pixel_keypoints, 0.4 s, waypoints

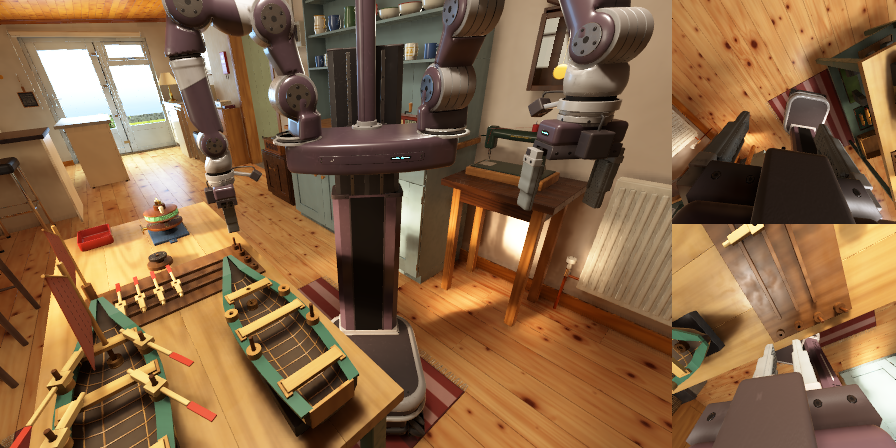R -284 3 831, 7 89 45, -37 -40 84, 25. L 361 -40 489, 6 89 46, -100 3 7, 94. Base. Camera 519, -6 -89 -46

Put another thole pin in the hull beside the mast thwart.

R389459622396518616400507613 L743347501684464501757460501
